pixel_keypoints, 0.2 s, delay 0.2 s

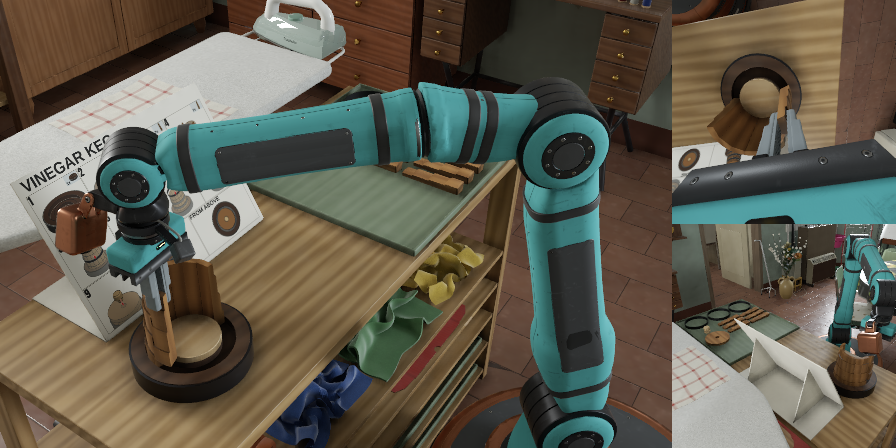R -258 107 1124, 0 80 60, -50 52 -69, 10. Camera 938, 0 -80 -60

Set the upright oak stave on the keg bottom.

R310515511326606507318618513
